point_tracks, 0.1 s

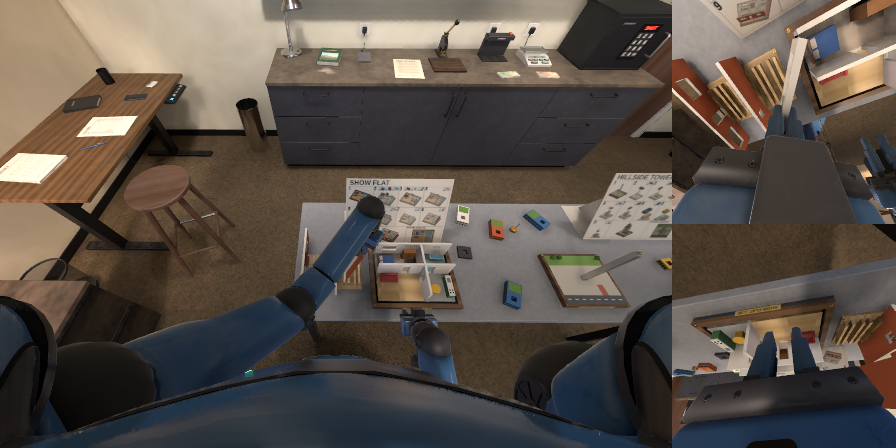R 241 296 793, 6 7 100, -100 1 6, 24. L 94 87 843, 0 56 83, 81 48 -33, 7. Base. Head 0 56. Camera 951, 0 -56 -83
0: (419.4, 326.8, 0.673)
1: (415.7, 313.9, 0.792)
2: (402.0, 313.7, 0.794)
10: (365.7, 229.2, 0.744)
11: (365.4, 250.0, 0.839)
12: (358.8, 245.9, 0.848)
base: (0.000, 0.000, 0.000)
head: (-0.001, 0.977)

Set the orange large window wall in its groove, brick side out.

10: (366.7, 229.6, 0.742)
11: (365.2, 250.3, 0.837)
12: (360.8, 246.7, 0.845)
